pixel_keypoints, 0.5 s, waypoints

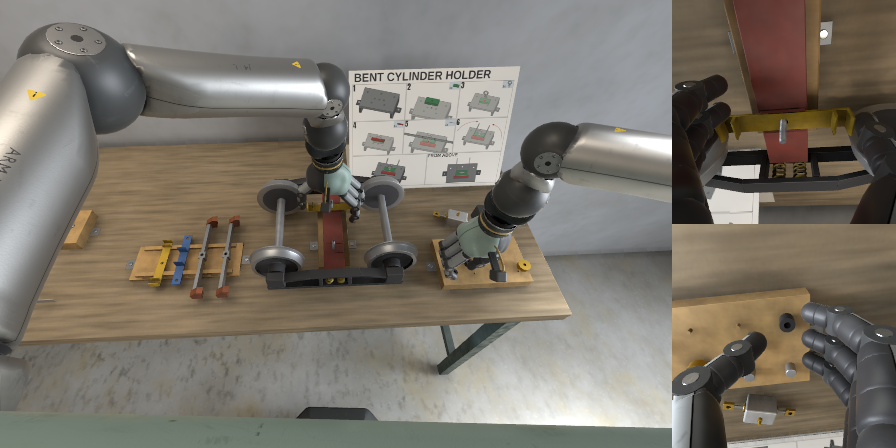R 268 86 680, -6 58 81, -100 0 -8, 28, tips 0 -24 145, 23 22 146, 0 22 146, -23 22 146. L -12 -39 740, 3 53 84, -99 -9 9, 102, tips 0 67 144, 23 -52 147, 0 -52 147, -23 -64 145. Base. Head 1 54. Camera 676, 0 -58 -81

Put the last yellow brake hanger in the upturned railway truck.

R649512500636559500612559500t500499500i500500500m500500500r500500500 L491421500463469501525478498t500506501i500481499m500481499r500492502 B500500500 E500500
